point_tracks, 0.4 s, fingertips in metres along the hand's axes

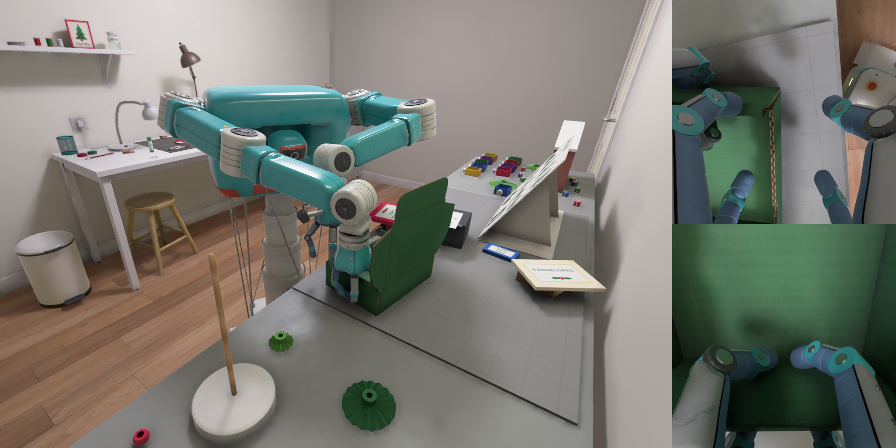R 38 149 710, 2 89 46, -2 46 -89, 14, tips 0 -16 122, 16 0 122, 0 11 121, -11 0 121. L -6 68 772, 0 96 29, -100 -1 2, 78, tips 0 46 123, 48 0 122, 0 -45 123, -46 0 123. Base. Camera 464, 2 -90 -43
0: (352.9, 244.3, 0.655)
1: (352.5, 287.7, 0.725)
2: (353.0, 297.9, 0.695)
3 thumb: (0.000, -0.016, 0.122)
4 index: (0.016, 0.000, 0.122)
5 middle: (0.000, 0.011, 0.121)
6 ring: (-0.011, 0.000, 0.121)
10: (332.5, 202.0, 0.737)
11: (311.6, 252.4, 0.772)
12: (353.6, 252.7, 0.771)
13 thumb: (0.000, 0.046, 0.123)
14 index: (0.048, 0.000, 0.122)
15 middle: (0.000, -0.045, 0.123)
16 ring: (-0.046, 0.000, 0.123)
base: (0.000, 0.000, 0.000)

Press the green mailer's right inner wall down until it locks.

0: (353.1, 244.1, 0.654)
1: (352.7, 289.5, 0.718)
2: (353.1, 295.6, 0.700)
3 thumb: (0.000, -0.012, 0.121)
4 index: (0.010, 0.000, 0.119)
5 middle: (0.000, 0.005, 0.118)
6 ring: (-0.008, 0.000, 0.119)
10: (334.1, 196.7, 0.732)
11: (313.1, 246.9, 0.772)
12: (355.4, 247.2, 0.770)
14 index: (0.039, 0.000, 0.125)
